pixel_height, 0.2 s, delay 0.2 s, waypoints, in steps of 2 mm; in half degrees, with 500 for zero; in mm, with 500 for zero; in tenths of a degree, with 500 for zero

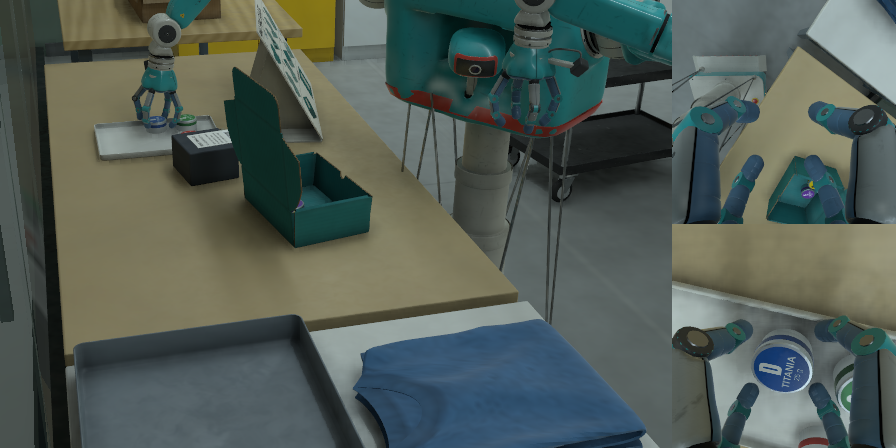R -409 798 2119, -13 99 -7, 95 10 -31, 68, tips 0 -41 123, 40 0 123, 0 41 123, -41 0 124. L 320 538 1467, -1 100 -2, 9 -1 -100, 56, tips 0 35 123, 35 0 123, 0 -35 123, -35 0 123. Base. Camera 1629, 1 45 89, 100 -2 0

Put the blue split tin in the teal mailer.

R155120413500500500501t500500500i500500500m500501500r500500500 L521118545499500500499t500501501i500500500m500499500r501500500 B500500500
